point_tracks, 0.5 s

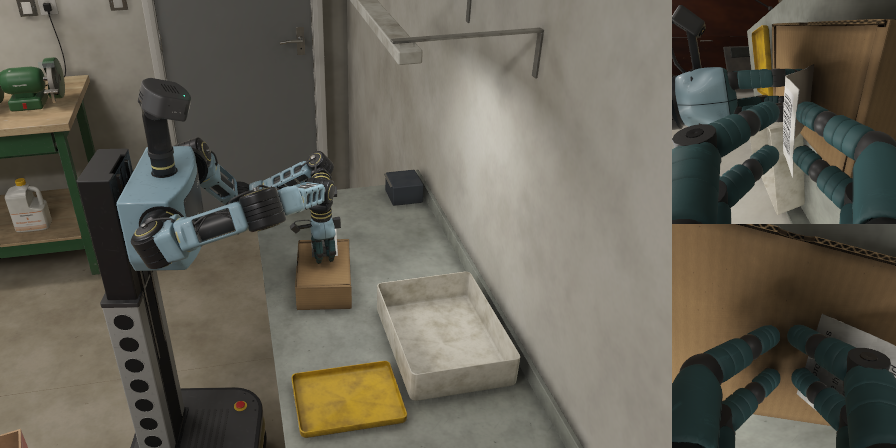R -35 94 1966, 4 84 54, -23 -51 83, 5, tips 18 -10 132, 19 10 131, -19 14 132, -19 -11 132. L -41 -11 2026, 4 81 -58, 2 58 81, 10, tips 19 15 131, 19 -11 130, -19 -11 131, -19 15 130. Base. Camera 1222, -2 -85 -53
0: (320.9, 220.4, 1.902)
1: (324.1, 257.4, 1.956)
2: (322.2, 252.8, 1.976)
3: (0.018, -0.010, 0.132)
4: (0.019, 0.010, 0.131)
5: (-0.019, 0.014, 0.132)
6: (-0.019, -0.011, 0.132)
10: (320.2, 188.1, 2.097)
11: (321.5, 222.1, 2.039)
12: (321.1, 216.2, 2.014)
13: (0.019, 0.015, 0.131)
14: (0.019, -0.011, 0.130)
15: (-0.019, -0.011, 0.131)
16: (-0.019, 0.015, 0.130)
base: (0.000, 0.000, 0.000)

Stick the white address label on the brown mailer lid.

0: (321.2, 224.9, 1.906)
1: (323.6, 261.7, 1.961)
2: (321.7, 257.1, 1.981)
3: (0.018, -0.010, 0.131)
4: (0.019, 0.010, 0.132)
5: (-0.019, 0.013, 0.133)
6: (-0.019, -0.016, 0.133)
10: (319.9, 188.3, 2.096)
11: (321.1, 222.4, 2.038)
12: (320.8, 216.4, 2.014)
13: (0.019, 0.016, 0.131)
14: (0.019, -0.010, 0.130)
15: (-0.019, -0.011, 0.130)
16: (-0.019, 0.014, 0.130)
